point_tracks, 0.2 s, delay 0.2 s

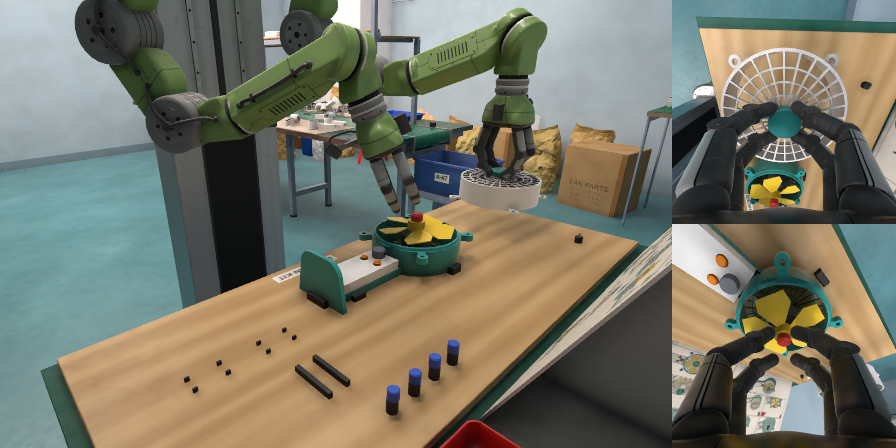R 116 -45 727, 40 86 32, 5 -37 93, 16, tips 18 -17 146, 18 15 146, -18 15 146, -18 -14 146. L 338 -111 865, 1 93 36, 67 26 -70, 14, tips 20 15 146, 18 -16 145, -18 -15 145, -18 16 146. Base. Camera 351, -2 -93 -37
0: (376.6, 132.8, 0.688)
1: (403.5, 200.5, 0.711)
2: (401.5, 193.9, 0.744)
3: (0.018, -0.017, 0.146)
4: (0.018, 0.015, 0.146)
5: (-0.018, 0.015, 0.146)
6: (-0.018, -0.014, 0.146)
10: (507.7, 108.8, 0.821)
11: (507.8, 170.5, 0.853)
12: (492.2, 167.6, 0.877)
13: (0.020, 0.015, 0.146)
14: (0.018, -0.016, 0.145)
15: (-0.018, -0.015, 0.145)
16: (-0.018, 0.016, 0.146)
base: (0.000, 0.000, 0.000)

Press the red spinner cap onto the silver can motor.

0: (371.9, 133.7, 0.689)
1: (401.2, 201.3, 0.706)
2: (398.8, 193.2, 0.747)
3: (0.018, -0.020, 0.146)
4: (0.018, 0.020, 0.146)
5: (-0.018, 0.020, 0.147)
6: (-0.018, -0.020, 0.146)
10: (508.9, 109.4, 0.821)
11: (505.6, 170.5, 0.858)
12: (496.2, 168.7, 0.872)
13: (0.017, -0.006, 0.136)
14: (0.020, 0.013, 0.130)
15: (-0.016, 0.014, 0.130)
16: (-0.016, -0.012, 0.133)
